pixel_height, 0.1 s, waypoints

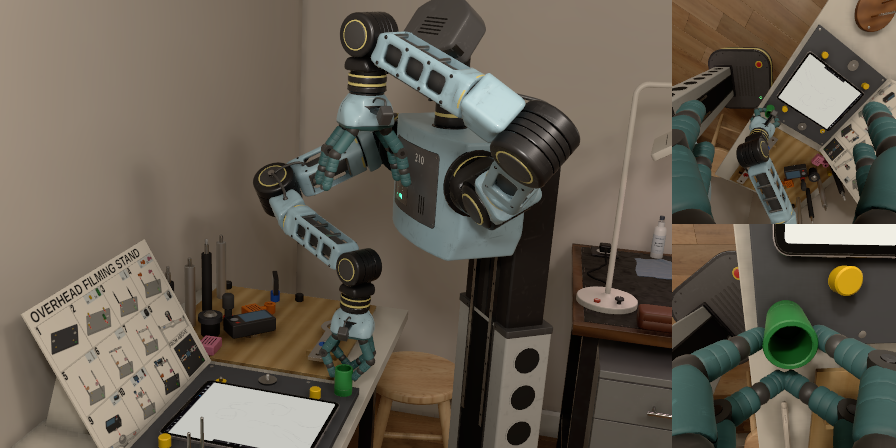R 51 762 1487, -6 100 0, -96 -6 26, 27, tips 18 -18 128, 19 25 130, -19 5 125, -19 -4 125. L 53 309 1258, 0 100 1, -95 0 -31, 112, tips 19 66 131, 19 -66 131, -19 -66 131, -19 66 131. Base. Camera 820, 1 29 96, 100 -4 0

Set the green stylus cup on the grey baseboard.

R346367061500500500485t500540473i500441446m500463460r500537460 L362176512500501500500 B500499500
